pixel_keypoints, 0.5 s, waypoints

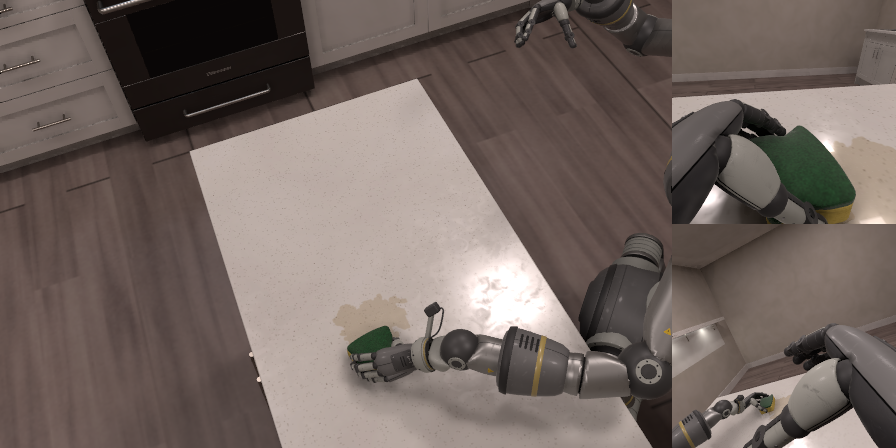R 414 -357 1484, -3 95 -31, -99 -8 -14, 81, tips 13 -10 103, 18 89 104, 3 90 105, -11 90 102, -24 88 86. L 75 249 1497, -33 2 94, 89 -33 32, 80, tips 14 9 104, 18 -83 105, 4 -84 105, -11 -80 102, -24 -78 90. Camera 1361, -10 -61 -79

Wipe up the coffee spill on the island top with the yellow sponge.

R706149500734230500685221500 L570714488564687488526712491t499495501i500502500m500500500r500503500l500500500
